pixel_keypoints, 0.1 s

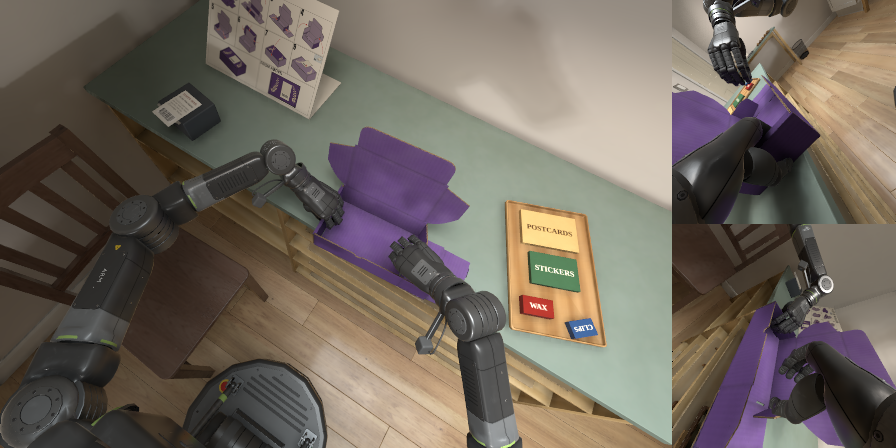R 165 86 732, 14 -5 99, -78 -63 8, 36, tips 15 21 124, 21 73 125, 4 73 125, -12 73 121, -27 74 109. L -31 -10 858, 12 39 91, -81 -50 32, 3, tips 16 -44 122, 21 -63 125, 4 -61 124, -12 -60 121, -27 -60 109. Base. Camera 1602, 5 -40 -91

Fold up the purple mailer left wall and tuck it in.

R589571509591563510566542507t500500500m500501500l500500500 L480462501485491499490495502t504468480i499521491m500511496r500503499l500500500 B500500500
